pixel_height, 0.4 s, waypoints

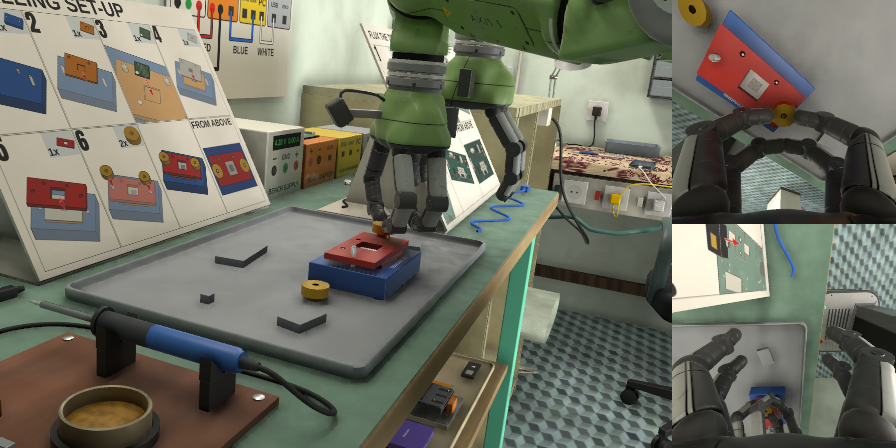R 167 138 826, 0 100 0, 91 0 -40, 94, tips 18 -55 146, 18 55 147, -18 55 147, -18 -55 147. L 83 178 702, 0 100 -1, -25 1 97, 18, tips 17 16 131, 18 -18 131, -18 -5 129, -18 5 130. Base. Camera 222, 2 24 97, 100 -8 0

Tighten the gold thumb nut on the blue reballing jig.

R460180084500500500501i500500500m500500500r500500500 L396236043500607500485t501486491i498523485m500520485r500480485 B500500500
